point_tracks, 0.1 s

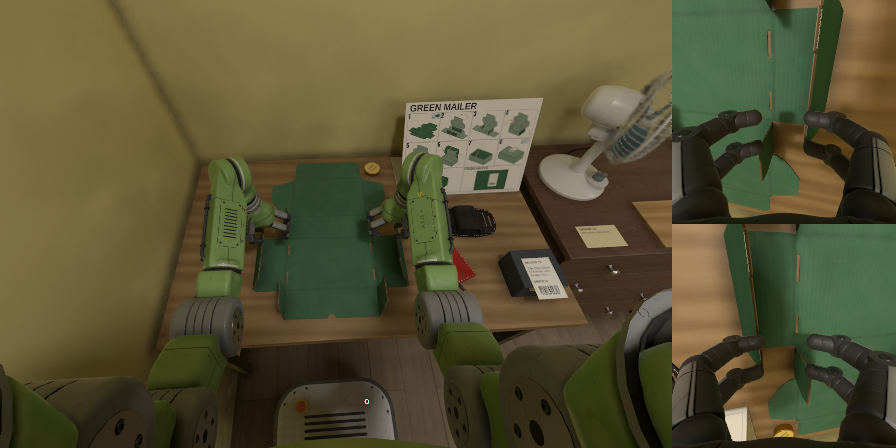R 146 23 848, -16 54 82, -99 -6 -15, 41, tips 18 -26 131, 18 31 130, -18 31 130, -18 -31 131. L -184 33 841, 17 53 83, -98 12 12, 41, tips 18 27 132, 18 -30 131, -18 -30 130, -18 30 130. Base. Camera 806, 0 -55 -84
0: (400.2, 206.4, 0.749)
1: (395.9, 231.6, 0.853)
2: (375.6, 230.4, 0.843)
3: (0.018, -0.026, 0.131)
4: (0.018, 0.031, 0.130)
5: (-0.018, 0.031, 0.130)
6: (-0.018, -0.031, 0.131)
10: (253.6, 210.9, 0.742)
11: (260.2, 236.0, 0.845)
12: (280.7, 233.5, 0.837)
13: (0.018, 0.027, 0.132)
14: (0.018, -0.030, 0.131)
15: (-0.018, -0.030, 0.130)
16: (-0.018, 0.030, 0.130)
base: (0.000, 0.000, 0.000)

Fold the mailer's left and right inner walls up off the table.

0: (404.5, 205.1, 0.745)
1: (400.5, 230.6, 0.849)
2: (378.5, 229.3, 0.839)
3: (0.018, -0.030, 0.132)
4: (0.018, 0.031, 0.131)
10: (249.4, 209.9, 0.737)
11: (255.7, 235.4, 0.841)
12: (277.9, 232.6, 0.833)
13: (0.018, 0.031, 0.133)
